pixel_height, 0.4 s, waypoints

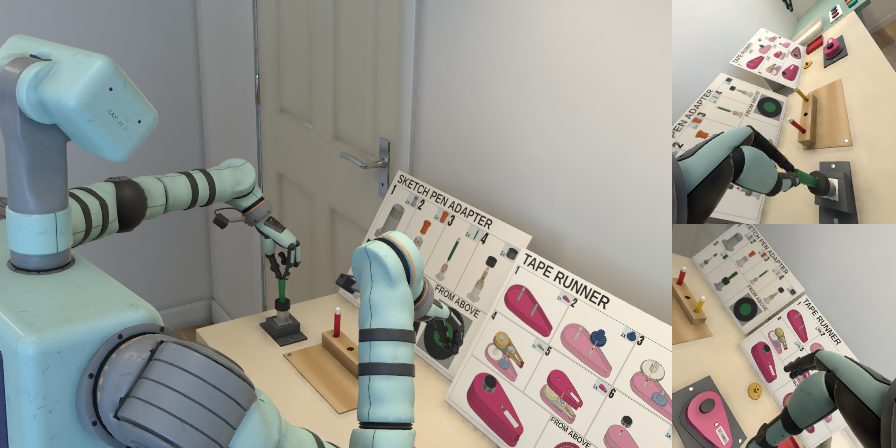R 130 626 1020, 0 100 0, 75 0 66, 81, tips 13 -10 103, 18 89 104, 3 90 105. L -103 720 1481, 0 100 0, -95 0 31, 0, tips 13 -32 105, 13 -47 106, 5 -36 62. Camera 851, 0 38 92, 100 0 0

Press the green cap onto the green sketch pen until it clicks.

R426356225500502500500t500500500 L281277123500500500500t500499499i500501499m501500500
